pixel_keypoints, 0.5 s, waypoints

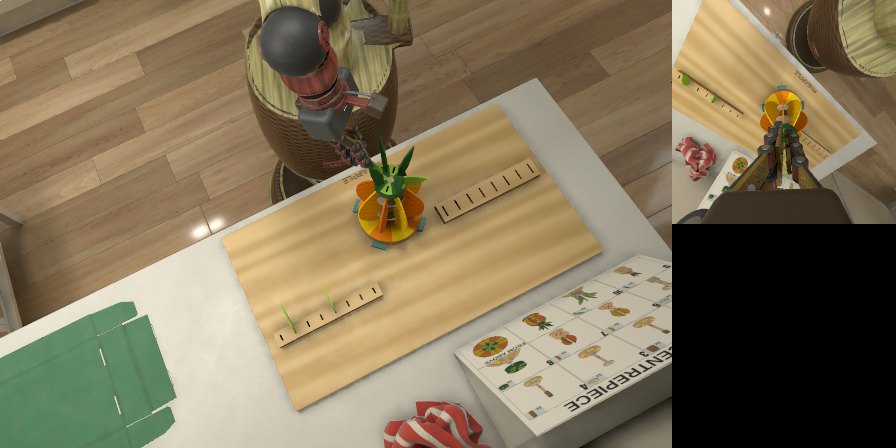R 39 -114 858, 32 38 87, 33 -90 27, 2. Camera 1028, -8 -33 -94

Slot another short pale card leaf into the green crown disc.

R500346524521410522524398520
